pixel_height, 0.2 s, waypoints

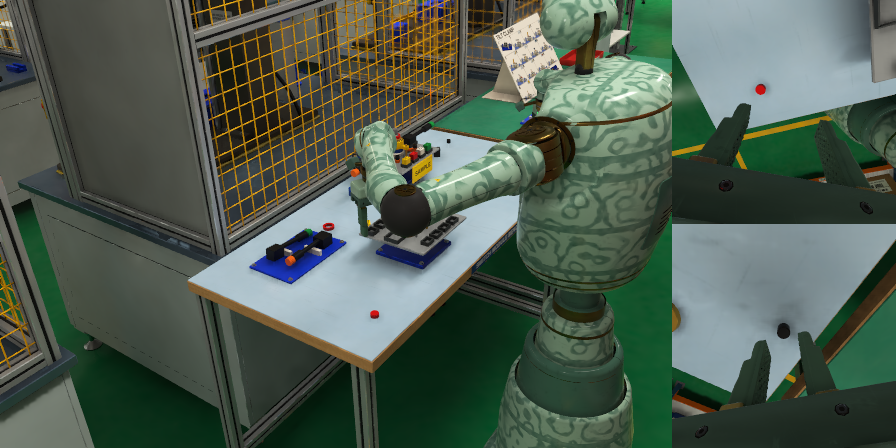R 633 941 2170, 0 100 0, -13 0 99, 28. L 43 779 1379, -1 100 0, 91 1 41, 62. Base. Camera 990, -3 49 87, 100 7 0

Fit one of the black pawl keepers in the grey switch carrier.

R542142049500500500500 L378226211500500500499 B500500500
